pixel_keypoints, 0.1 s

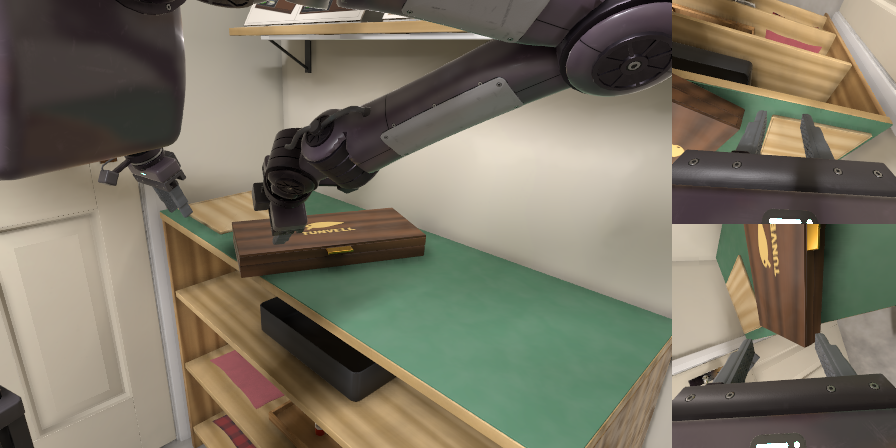R -100 -14 772, -24 31 92, 18 94 -27, 72. L -327 -34 963, 25 73 63, -79 -23 57, 40. Base. Camera 1202, 1 -93 -36

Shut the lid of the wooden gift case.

done
